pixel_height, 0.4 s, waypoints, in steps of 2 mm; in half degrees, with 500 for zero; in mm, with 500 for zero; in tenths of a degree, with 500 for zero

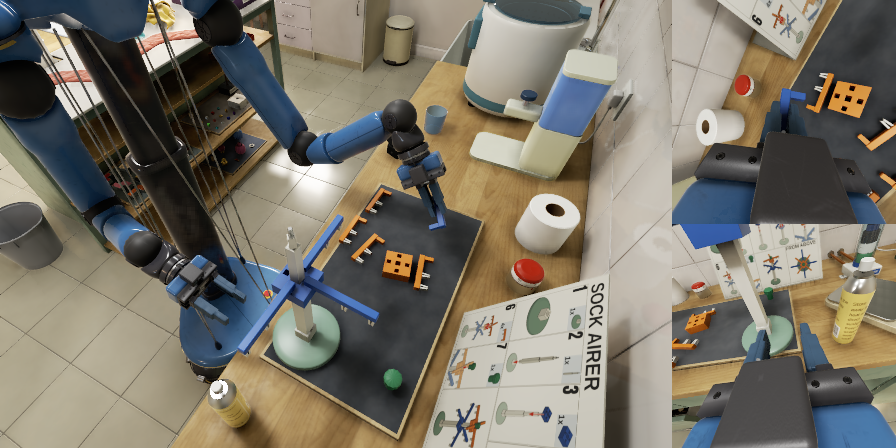R -213 679 355, 84 26 -47, -48 0 -87, 45. L 229 627 575, 42 72 -55, -83 55 8, 13. Base. Camera 1832, 0 76 65, 100 0 0

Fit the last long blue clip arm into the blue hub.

R231306576 L436208603500500500487 B447427501
